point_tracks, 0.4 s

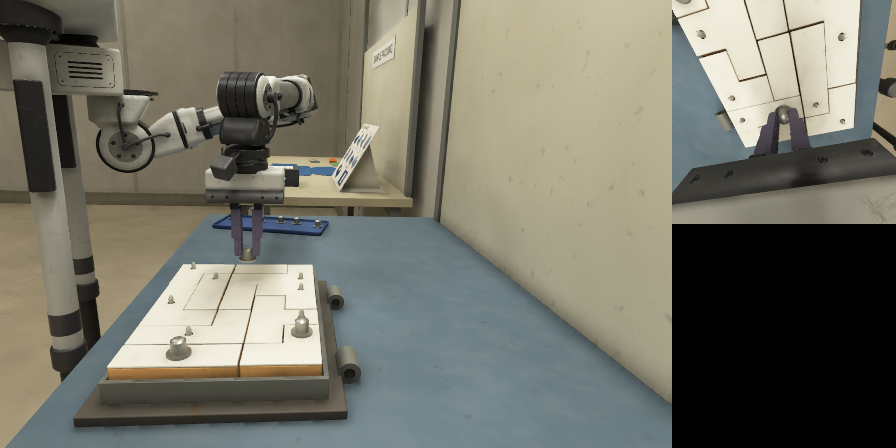R -136 36 672, -4 97 25, -100 -1 -9, 16. Base. Camera 316, 3 -97 -25
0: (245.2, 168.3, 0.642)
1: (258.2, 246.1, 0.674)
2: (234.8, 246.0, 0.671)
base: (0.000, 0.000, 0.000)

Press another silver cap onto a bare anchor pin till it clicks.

0: (208.5, 181.5, 0.533)
1: (220.0, 273.8, 0.564)
2: (204.2, 273.8, 0.562)
